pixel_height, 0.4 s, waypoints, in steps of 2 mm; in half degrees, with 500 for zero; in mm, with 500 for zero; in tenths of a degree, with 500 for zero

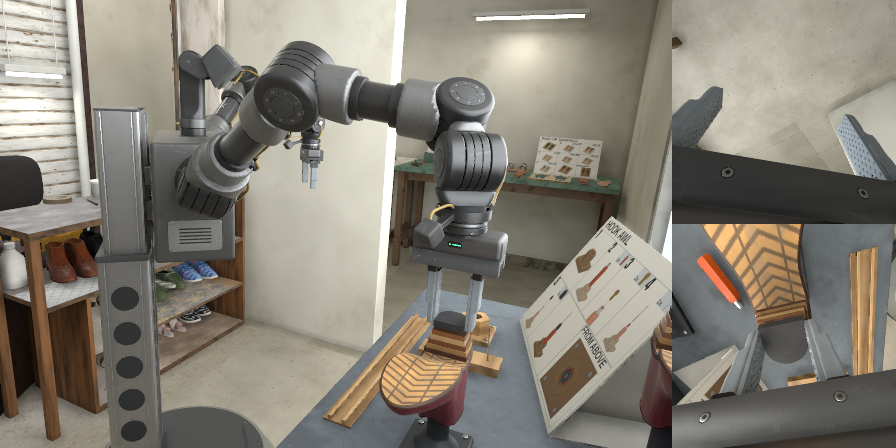R 167 277 608, 0 100 0, -89 0 46, 39. L -82 293 1718, 0 100 0, -29 0 96, 110. Base. Camera 1281, 1 25 97, 100 -4 0

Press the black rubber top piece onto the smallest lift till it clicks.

R450324496500498500489 L308181494 B500500501
